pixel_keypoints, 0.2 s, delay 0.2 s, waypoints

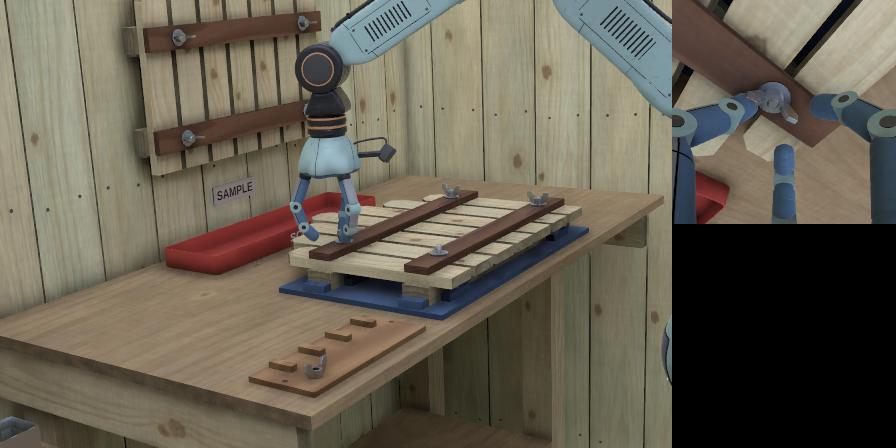R -3 10 1544, 6 97 24, -44 24 -86, 46, tips 0 -31 147, 26 15 146, -27 16 147. Base. Camera 467, -6 -97 -24

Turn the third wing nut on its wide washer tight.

R490393506514500499476512512t500499500i500500500m500500500 B500500500
